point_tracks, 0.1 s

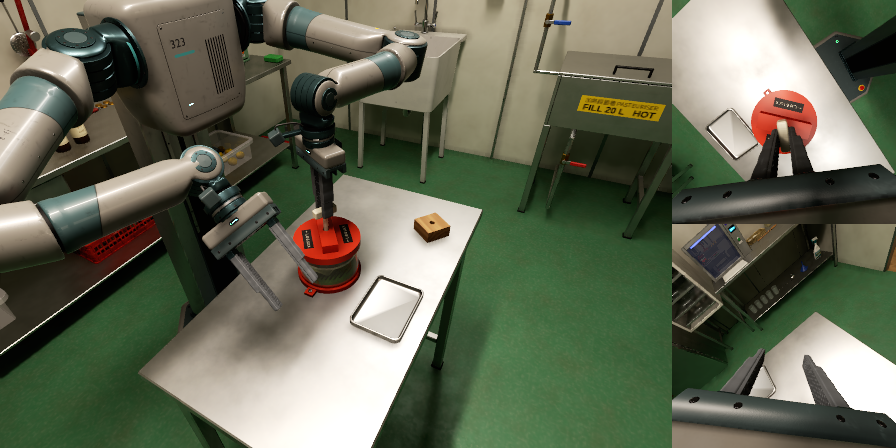R -75 113 674, 62 79 4, -78 61 11, 70. L -26 -33 871, 5 79 61, -52 -50 69, 17. Camera 700, -5 -79 -62
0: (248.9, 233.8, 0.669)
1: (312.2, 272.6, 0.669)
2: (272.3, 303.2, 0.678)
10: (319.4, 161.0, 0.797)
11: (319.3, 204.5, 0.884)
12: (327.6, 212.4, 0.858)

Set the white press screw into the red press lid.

0: (249.0, 233.8, 0.669)
1: (312.3, 272.7, 0.669)
2: (272.4, 303.3, 0.678)
10: (319.6, 162.0, 0.798)
11: (321.2, 205.8, 0.883)
12: (325.9, 212.7, 0.861)
